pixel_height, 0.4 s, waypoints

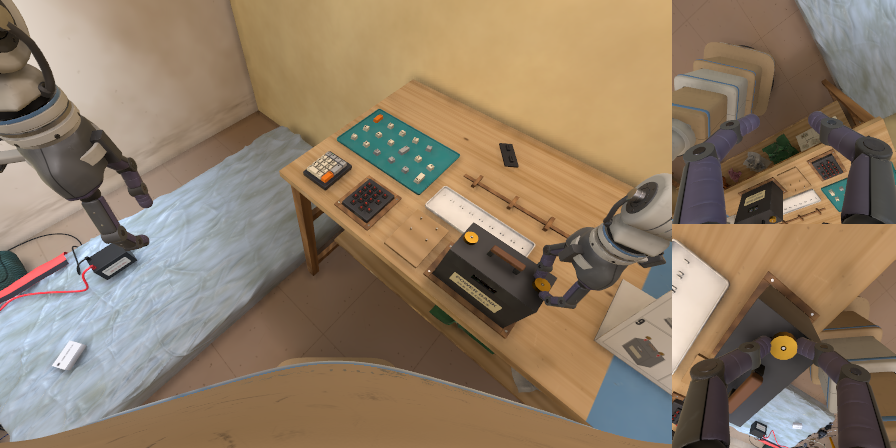R 377 498 187, -1 100 1, -13 1 -99, 20, tips 0 -19 145, 0 17 146. L -261 320 214, 0 100 0, -26 0 97, 47, tips 0 32 146, 0 -32 147. Base. Head 0 57. Camera 644, 0 84 54, 100 0 0

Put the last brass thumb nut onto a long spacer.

R543284146500604500485t500511496i500484494 L140217324500500500499t500500500i500500500 B500500500
